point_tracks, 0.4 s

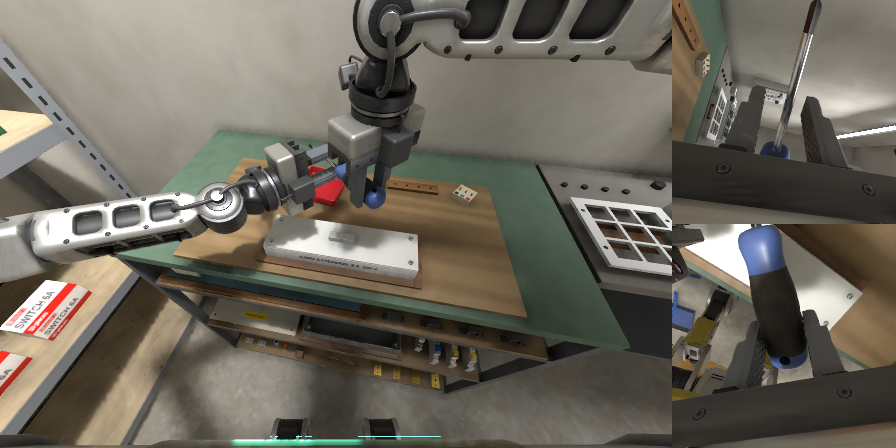R 48 -48 369, 0 64 77, 82 -44 37, 33. L 5 -115 432, 81 -45 37, -3 -67 -74, 33. Base. Head 0 50. Camera 451, 0 -64 -77
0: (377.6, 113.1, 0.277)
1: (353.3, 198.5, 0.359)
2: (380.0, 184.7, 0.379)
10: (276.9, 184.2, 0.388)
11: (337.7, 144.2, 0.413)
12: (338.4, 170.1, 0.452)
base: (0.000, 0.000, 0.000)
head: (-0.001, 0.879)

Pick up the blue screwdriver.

0: (377.7, 112.4, 0.276)
1: (356.0, 196.8, 0.360)
2: (377.7, 185.4, 0.376)
10: (276.9, 184.2, 0.388)
11: (337.9, 152.7, 0.425)
12: (338.2, 162.5, 0.440)
head: (0.000, 0.878)
